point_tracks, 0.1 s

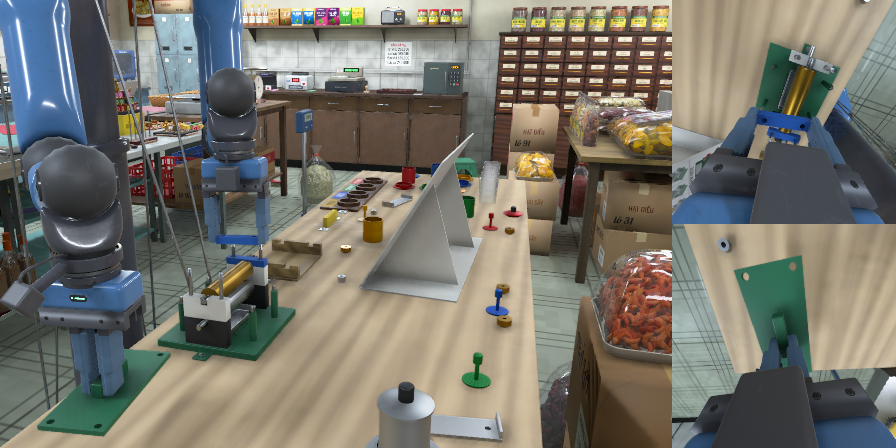R -259 172 656, 0 96 28, 99 4 -13, 13. L -157 16 956, 2 97 23, -99 -2 16, 71. Base. Camera 1273, 1 -96 -28
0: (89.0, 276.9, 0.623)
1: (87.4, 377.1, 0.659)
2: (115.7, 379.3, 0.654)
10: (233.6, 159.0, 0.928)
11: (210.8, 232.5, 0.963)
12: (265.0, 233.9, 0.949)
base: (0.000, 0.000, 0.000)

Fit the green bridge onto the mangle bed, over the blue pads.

0: (88.8, 276.1, 0.623)
1: (92.9, 376.7, 0.658)
2: (110.0, 378.0, 0.655)
10: (215.4, 162.2, 0.885)
11: (194.8, 237.6, 0.925)
12: (243.8, 241.1, 0.907)
